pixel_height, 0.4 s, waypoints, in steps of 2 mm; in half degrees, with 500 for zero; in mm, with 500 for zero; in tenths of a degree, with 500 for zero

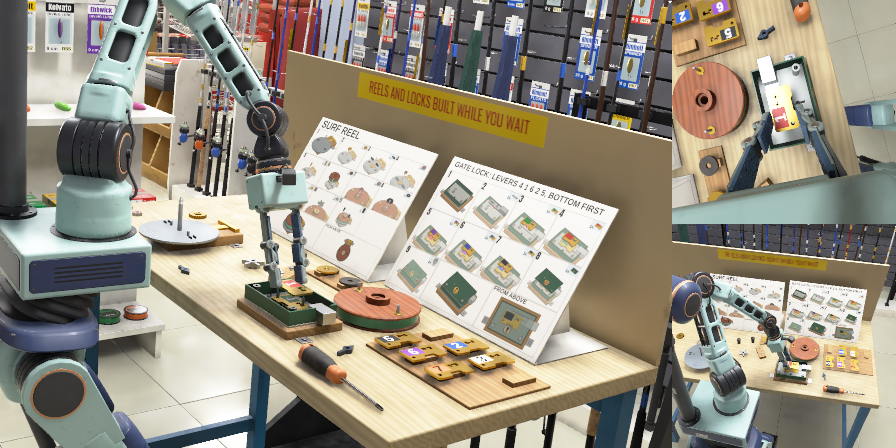R -36 543 1593, 22 93 -30, -81 0 -58, 41. Base. Camera 1480, 3 27 96, 100 -9 0

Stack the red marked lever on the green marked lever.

R287277465500500501488 B500500500
